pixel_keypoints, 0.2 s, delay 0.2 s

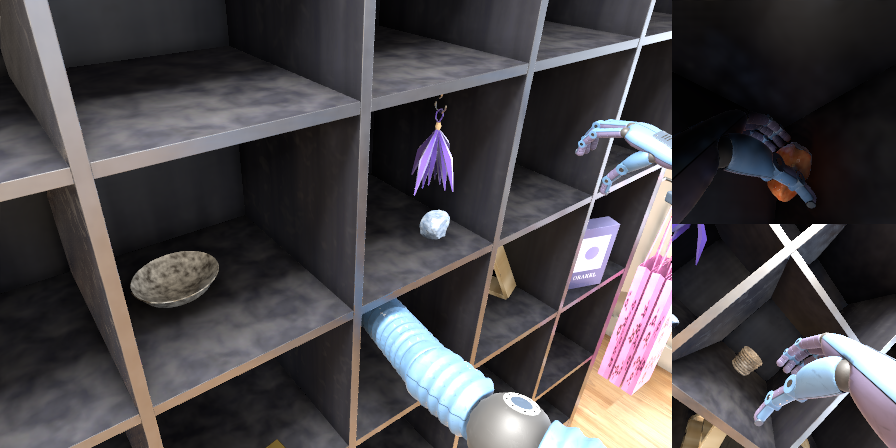R 492 -103 982, -35 30 89, -43 -89 14, 69, tips 15 0 143, 23 84 142, 6 84 142, -10 84 138. L -81 277 1261, -23 86 45, 88 38 -27, 78, tips 15 6 141, 23 -86 142, 6 -87 142, -10 -87 137. Camera 914, 1 -85 -52

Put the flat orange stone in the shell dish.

R813375500770450500745385500t500499499i500500500m500500500r500500500 L476610500481681501450656499t500499500i500508500m500508500r500508500
